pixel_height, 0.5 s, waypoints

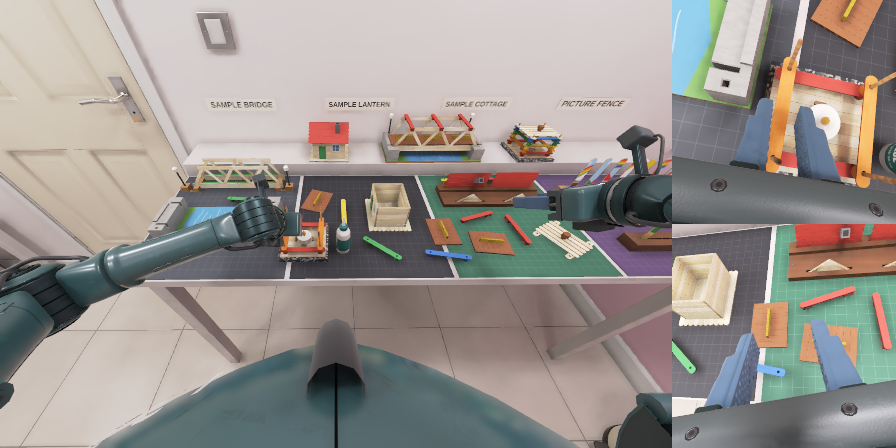R 374 303 354, -16 64 75, 98 0 21, 44. L -127 435 409, -1 76 64, 100 1 1, 20. Base. Head 0 46. Camera 513, 0 72 69, 100 0 0

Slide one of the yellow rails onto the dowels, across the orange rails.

R532199210 L278215131500500500500
